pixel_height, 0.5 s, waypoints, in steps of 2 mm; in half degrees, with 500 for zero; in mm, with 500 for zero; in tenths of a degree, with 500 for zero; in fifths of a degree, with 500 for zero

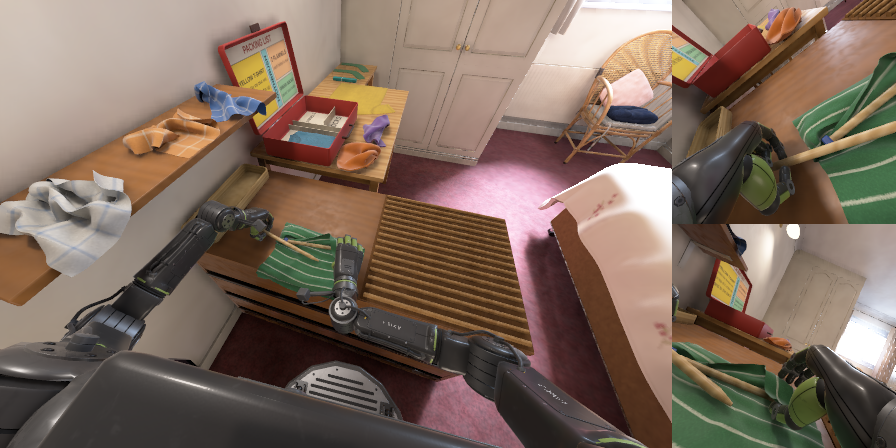R 11 588 386, -9 68 73, 22 -70 68, 36, tips 15 21 124, 21 72 126, 4 72 125, -13 73 121, -27 74 109. L -236 605 462, 5 100 -1, -31 1 -95, 1, tips 17 -34 106, 20 -56 108, 6 -45 63, -10 -43 56, -22 -42 51. Base. Head 12 50. Camera 1314, 0 77 64, 100 0 0

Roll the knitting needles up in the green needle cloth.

Rt500500500i500500500m500499500r500500500l500499500 L263239348500498500499t502493496i500506497m500501500r500500500l501501501 B500500500 E499500
